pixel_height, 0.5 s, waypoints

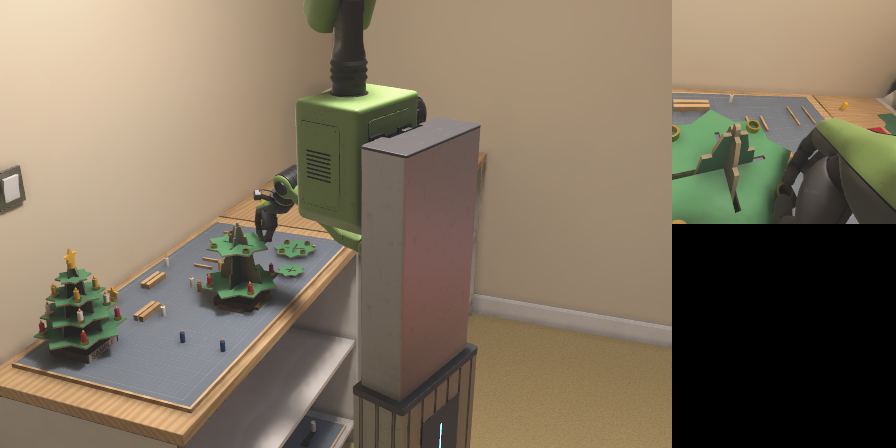R -200 777 1777, -17 98 -6, -38 -1 92, 5, tips 17 33 107, 18 60 109, 6 45 63, -10 43 56. Base. Camera 949, 0 38 92, 100 1 0

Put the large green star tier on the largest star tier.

R262248148500500502495t503525482i506474479m500499501r500500500 B500500500
